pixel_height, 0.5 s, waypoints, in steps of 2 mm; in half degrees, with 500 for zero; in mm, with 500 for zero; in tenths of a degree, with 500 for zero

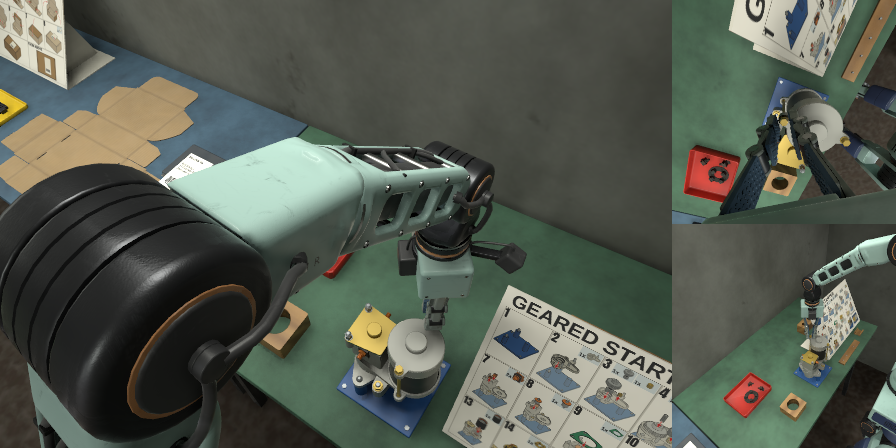R 78 651 329, 0 100 -1, 0 -1 -100, 16. Base. Camera 1719, -8 79 61, 100 10 0

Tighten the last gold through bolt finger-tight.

R432311534501364501500 B500500500
